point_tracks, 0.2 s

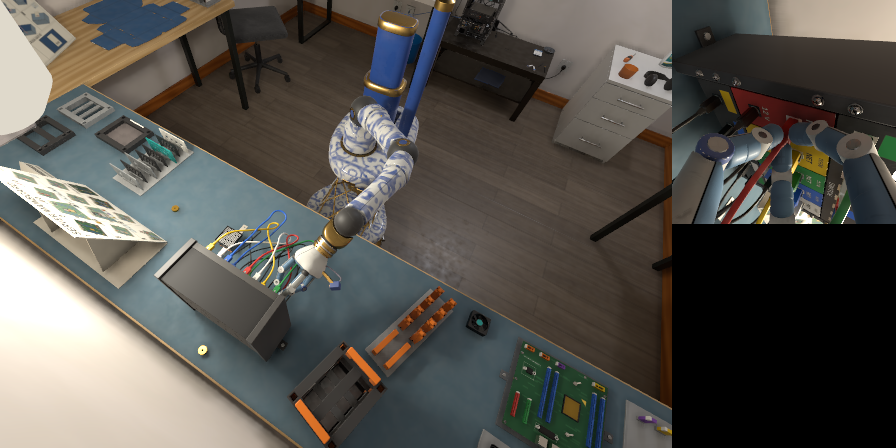R -140 176 799, -69 72 8, -58 -47 -67, 6, tips 0 -10 146, 11 7 146, -10 3 147. Base. Camera 953, 7 -52 -85
0: (312.6, 258.0, 0.789)
1: (284.4, 292.8, 0.808)
2: (277.4, 289.5, 0.790)
3: (0.000, -0.010, 0.146)
4: (0.011, 0.007, 0.146)
5: (-0.010, 0.003, 0.147)
base: (0.000, 0.000, 0.000)

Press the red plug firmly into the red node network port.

0: (311.6, 258.6, 0.791)
1: (285.2, 293.9, 0.814)
2: (274.5, 288.9, 0.788)
3: (0.000, 0.013, 0.132)
4: (-0.016, -0.009, 0.126)
5: (0.019, -0.011, 0.124)
